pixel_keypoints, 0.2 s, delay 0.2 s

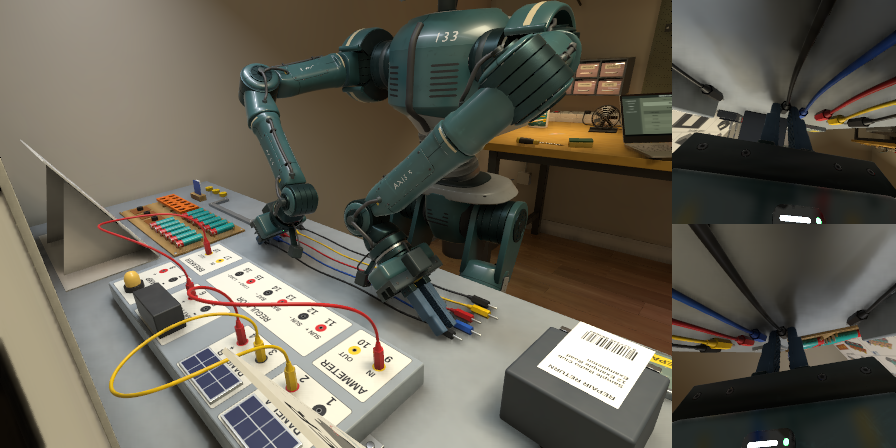R -173 33 936, -48 39 79, -74 31 -60, 12. L 162 152 590, 53 79 -31, 77 -29 56, 12. Base. Camera 397, -7 -92 -39

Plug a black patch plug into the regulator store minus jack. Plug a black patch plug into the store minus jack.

R442470472428501472420504479 L553523482603615477595623488 B500500500
